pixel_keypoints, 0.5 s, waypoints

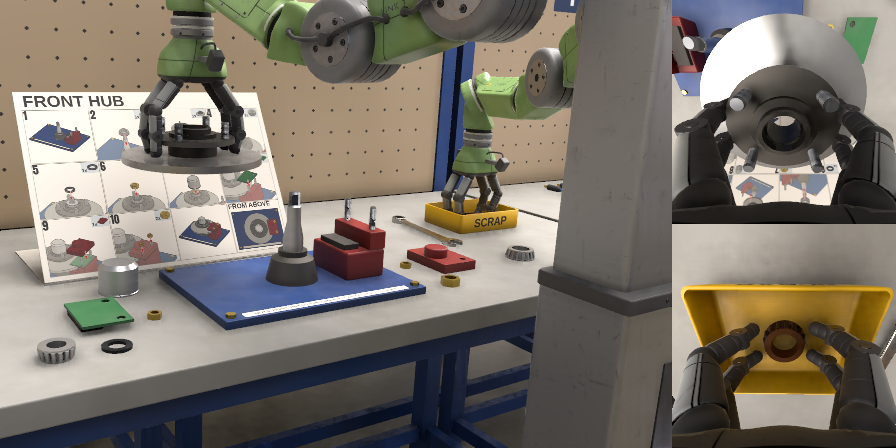R 284 -18 1580, -5 97 24, -84 9 -54, 54, tips 18 -34 146, 18 35 146, -18 35 146, -18 -35 146. L -208 -116 1082, -5 97 24, -85 9 -52, 102, tips 19 60 147, 18 -58 147, -18 -57 147, -18 57 147. Base. Camera 364, 5 -97 -24

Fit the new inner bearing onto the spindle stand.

R641368486649451487621455485t500500500i500500500m500500500r500500500 L357243498321370501390368494t499451495i500570481m500570481r500430481 B500500500
